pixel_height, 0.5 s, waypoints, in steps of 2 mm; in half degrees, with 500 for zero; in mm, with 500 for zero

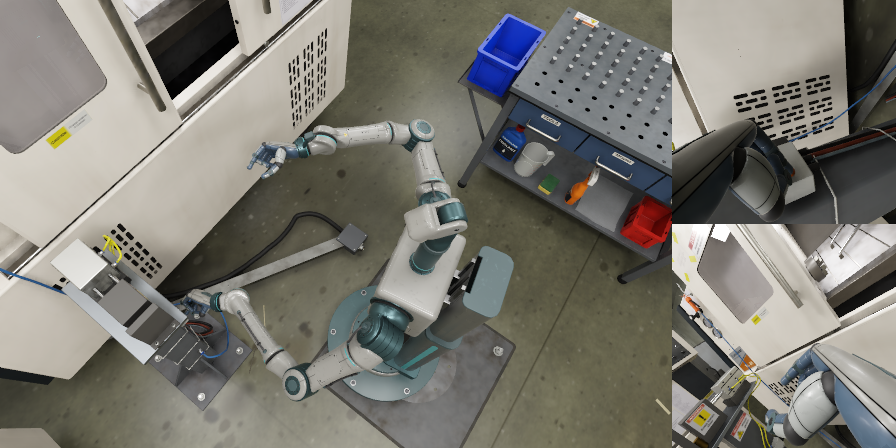R -187 1057 676, -56 19 -81, -82 1 57, 19, tips 15 21 122, 15 74 123, 7 36 86, -8 32 78, -19 32 70. L -454 1456 345, -68 50 -53, 61 0 -79, 0, tips 21 -45 80, 18 -49 119, 6 -37 89, -9 -31 78, -20 -32 71. Camera 2066, 4 90 43, 100 -4 0

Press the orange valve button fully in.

R256170505500500500501t500500500i500500500m500500500r500500500l500500500 L187311305500499500500t500500500i500498500m500501499r501500500l501499500
